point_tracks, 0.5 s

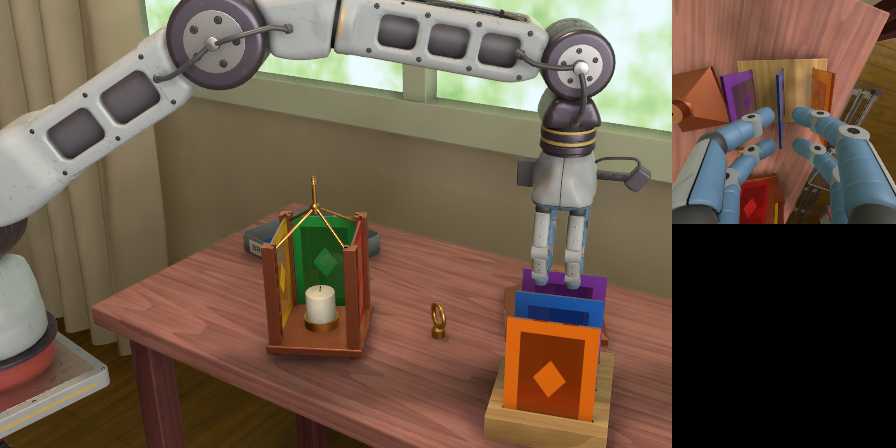R 264 53 1000, 4 92 40, -33 39 -86, 17, tips 18 -17 147, 18 16 147, -18 16 147, -18 -16 147. Base. Camera 658, -4 -91 -40
0: (564.2, 172.8, 0.952)
1: (559.1, 261.1, 1.016)
2: (555.8, 274.6, 0.984)
3: (0.018, -0.017, 0.147)
4: (0.018, 0.016, 0.147)
5: (-0.018, 0.016, 0.147)
6: (-0.018, -0.016, 0.147)
base: (0.000, 0.000, 0.000)

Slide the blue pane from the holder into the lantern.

0: (564.6, 207.4, 0.973)
1: (559.4, 291.7, 1.037)
2: (556.3, 306.0, 1.005)
3: (0.018, -0.016, 0.147)
4: (0.018, 0.017, 0.147)
6: (-0.018, -0.017, 0.147)
